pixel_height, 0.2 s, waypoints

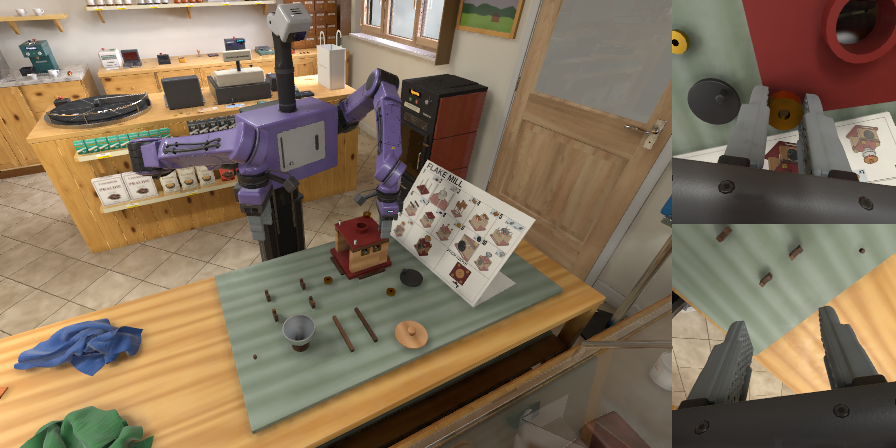R -179 491 658, 0 100 0, -10 0 -99, 54. L 147 654 854, 0 100 1, -8 0 100, 26. Base. Camera 816, 0 59 81, 100 1 0

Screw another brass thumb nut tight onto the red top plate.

R262226325499500500500 L383230161500547500474 B500500499
